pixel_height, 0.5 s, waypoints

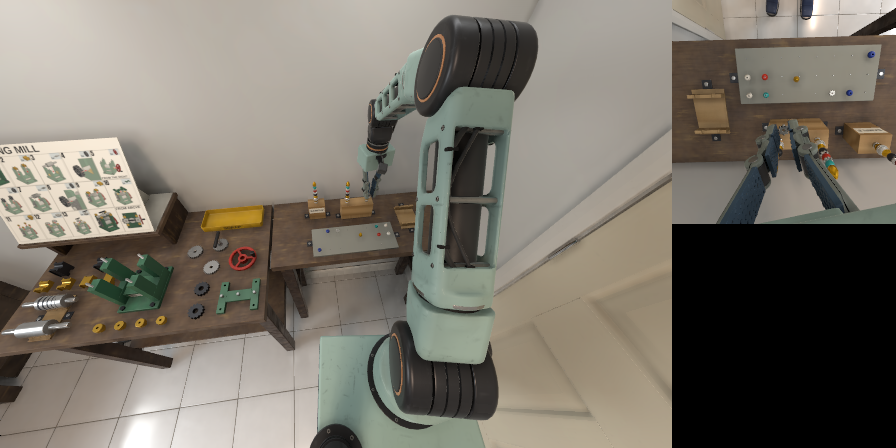R 120 558 584, 0 100 0, -93 0 -36, 15. Base. Camera 734, 0 79 62, 100 0 0

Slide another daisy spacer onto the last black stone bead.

R369171216501500500496 B500500500
